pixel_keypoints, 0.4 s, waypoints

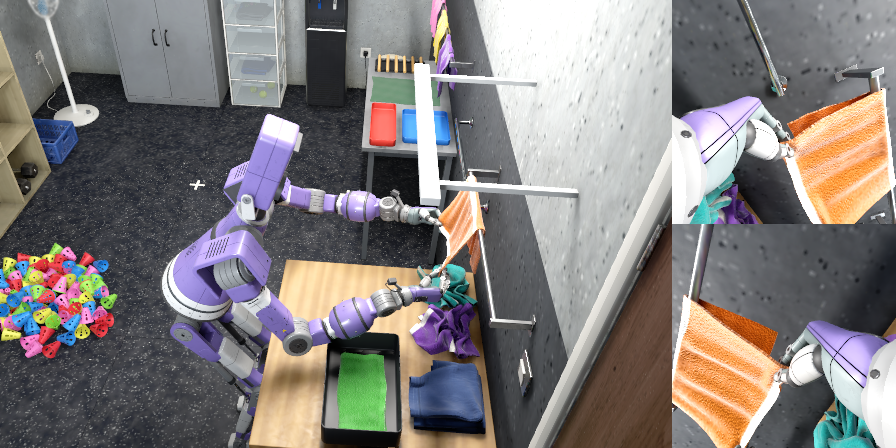R 341 151 1885, 54 -67 51, 84 44 -33, 0, tips 16 39 125, 22 51 126, 8 50 125, -12 47 122. L 365 0 2052, 38 44 -81, -92 16 -35, 0, tips 17 -40 125, 22 -52 126, 5 -48 126, -12 -47 121. Base. Camera 2391, 2 -75 -66

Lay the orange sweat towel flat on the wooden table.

R573583460586544470591550474t504539478i497478489m498490494r500500500 L575445474586475477590478479t503460479i497524489m500512493r500499500 B500500500
